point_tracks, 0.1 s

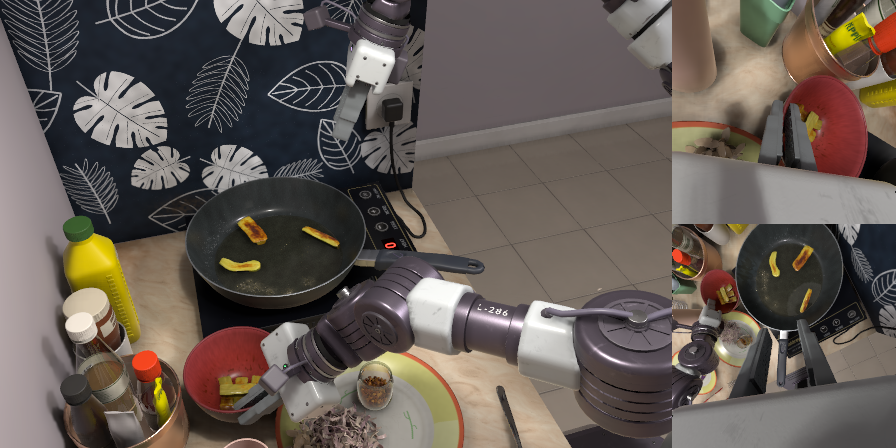R 6 -128 845, -33 74 59, 5 -61 79, 34. L -125 249 804, -71 61 36, -42 -77 48, 6. Camera 761, -1 -76 -65
0: (371.2, 48.7, 0.775)
1: (338.3, 138.7, 0.824)
2: (340.0, 119.2, 0.867)
10: (302.8, 367.2, 0.761)
11: (234.7, 406.7, 0.810)
12: (241.8, 425.5, 0.798)

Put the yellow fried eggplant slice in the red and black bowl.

0: (341.4, 72.0, 0.785)
1: (314.1, 159.5, 0.839)
2: (317.7, 138.3, 0.880)
10: (302.7, 366.0, 0.761)
11: (235.4, 407.8, 0.808)
12: (240.8, 422.2, 0.798)
